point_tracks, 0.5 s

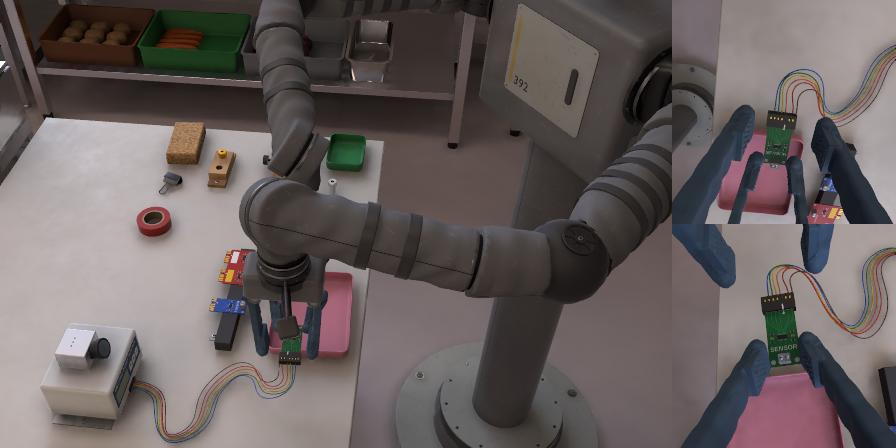R -63 146 1121, -3 100 7, -100 -4 3, 26. L -67 165 1039, -2 70 71, -100 -6 4, 52. Camera 973, 0 -72 -69
0: (295.1, 241.0, 1.113)
1: (308.1, 321.6, 1.120)
2: (277.2, 320.4, 1.121)
10: (284.0, 286.4, 0.954)
11: (260.9, 340.2, 1.041)
12: (312.5, 343.8, 1.038)

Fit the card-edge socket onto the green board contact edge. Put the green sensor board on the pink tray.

0: (309.1, 223.0, 1.189)
1: (320.8, 296.6, 1.204)
2: (307.8, 297.7, 1.202)
10: (351.0, 286.5, 0.908)
11: (294.2, 349.0, 0.965)
12: (347.0, 363.0, 0.976)
